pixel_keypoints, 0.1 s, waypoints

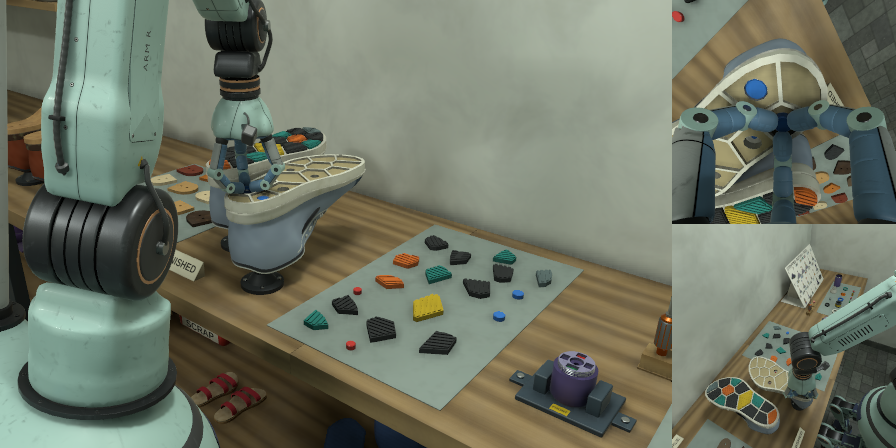R -142 -54 1045, -1 91 41, -96 -12 25, 12, tips 0 -15 133, 12 5 133, -13 6 133. Base. Camera 542, 0 -91 -41

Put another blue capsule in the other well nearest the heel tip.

R405337500419449500400446500t500498500i500501500m500502500 B500500500
